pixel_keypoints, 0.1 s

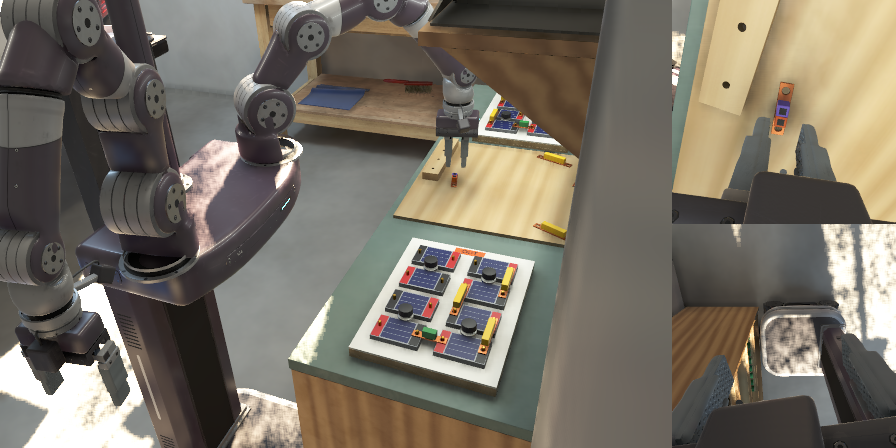R -338 220 836, 7 82 56, -97 -7 24, 94. L 287 -152 1478, 7 83 56, 97 6 -22, 25. Base. Camera 782, -7 -83 -56

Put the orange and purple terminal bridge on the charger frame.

R222644500288750500215733500 L619339504 B500500500
